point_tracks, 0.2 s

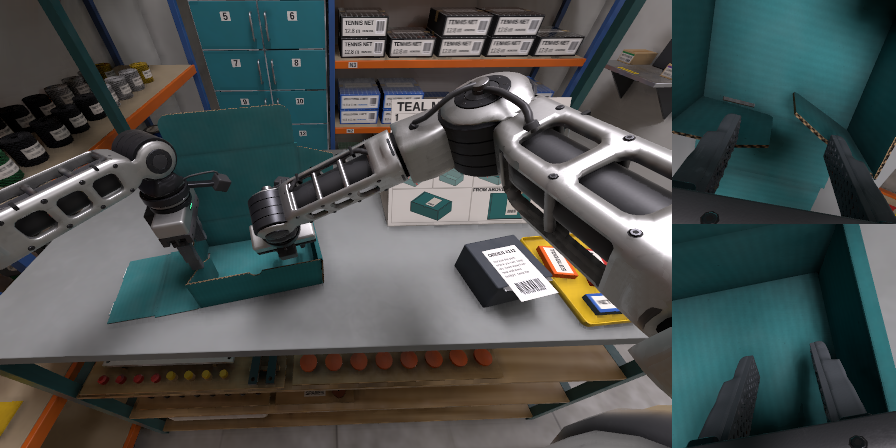R -100 46 595, -4 29 96, 97 -23 11, 40. L -272 49 535, 0 71 70, 26 68 -69, 65. Base. Head -15 45. Camera 500, 0 -71 -70
0: (281.0, 229.4, 0.480)
1: (275.9, 247.5, 0.591)
2: (302.9, 240.9, 0.598)
10: (171.0, 201.4, 0.451)
11: (195.2, 264.8, 0.506)
12: (198.9, 232.9, 0.564)
base: (0.000, 0.000, 0.000)
head: (-0.260, 0.783)

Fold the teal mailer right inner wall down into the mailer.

0: (280.9, 229.5, 0.480)
1: (275.8, 247.4, 0.592)
2: (302.7, 240.9, 0.598)
10: (172.0, 204.4, 0.455)
11: (195.6, 267.0, 0.510)
12: (199.3, 234.9, 0.569)
head: (-0.259, 0.784)
